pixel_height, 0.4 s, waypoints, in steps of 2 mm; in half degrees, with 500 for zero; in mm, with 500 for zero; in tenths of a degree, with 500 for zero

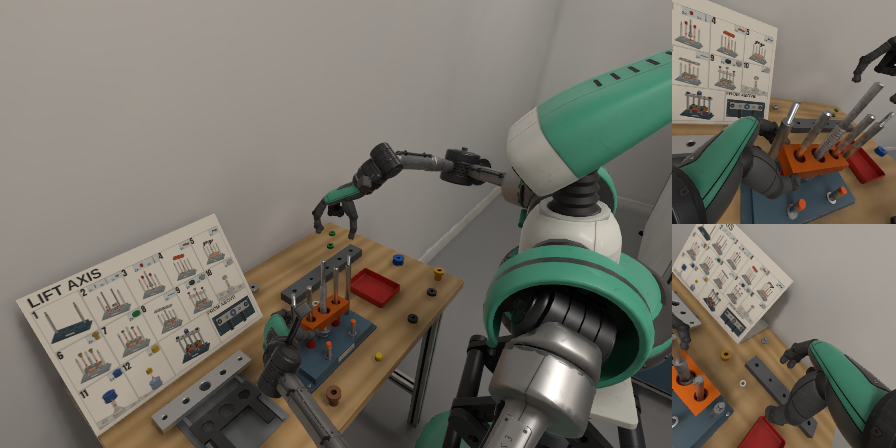R 5 503 806, -5 100 -8, -93 -2 36, 68, tips 15 5 124, 24 88 126, 6 89 125, -10 40 66, -21 39 59. L -65 628 607, 50 58 64, 78 1 -62, 44, tips 16 -15 124, 23 -75 125, 6 -74 126, -11 -43 56, -22 -42 51. Base. Camera 1498, 1 51 86, 100 -1 0

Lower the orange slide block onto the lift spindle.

R338227483510484495501t500500500i500500500m500500500r500500499l500500500 L303328431500500500485t502472494i499515497m500514496r500500500l500500500 B500500500
